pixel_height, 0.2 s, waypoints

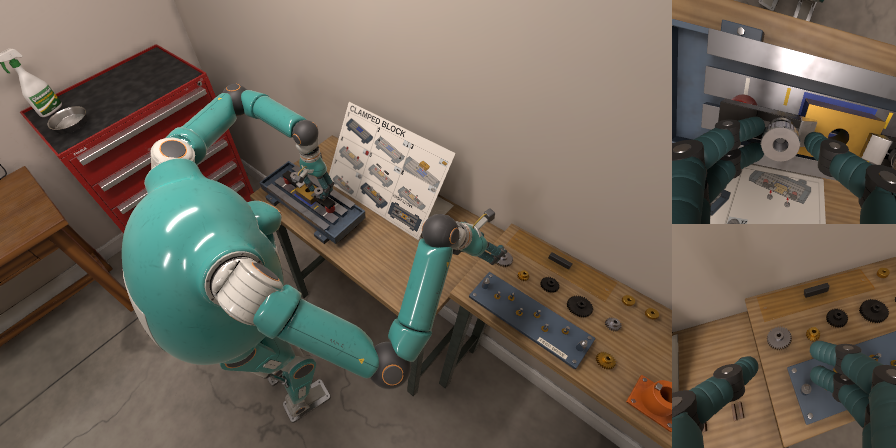R 279 836 580, 61 72 34, 49 0 -87, 41, tips 0 -30 145, 12 29 146, -12 29 147. L -165 944 906, 0 100 0, -83 0 56, 32, tips 0 25 146, 12 -24 147, -12 -24 147. Base. Camera 1066, -9 78 62, 99 11 0

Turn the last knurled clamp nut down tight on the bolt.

R487242231500499500501t500499500i500499500m500501500 L317190123499396500501t500499500i500500500m500500500 B500500500
